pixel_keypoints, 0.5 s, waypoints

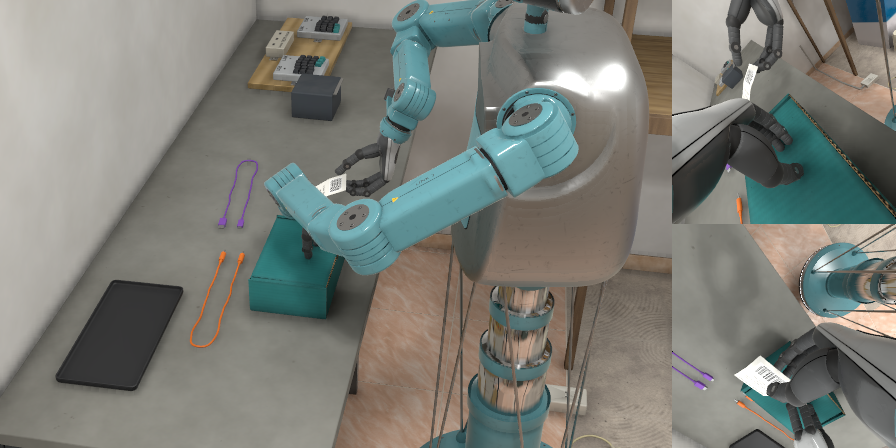R 20 -96 2062, -91 35 22, 42 82 40, 18, tips 15 30 125, 22 62 125, 4 64 126. L -49 43 1987, -1 84 55, -22 53 -82, 30, tips 15 -24 124, 21 -69 126, 4 -69 125. Base. Camera 2026, 1 -84 -54

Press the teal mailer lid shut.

R562397500504416500512442501t500500500i500500501m500500500 L472432481469524480476500483t500500500i500500500m500500500 B500500500
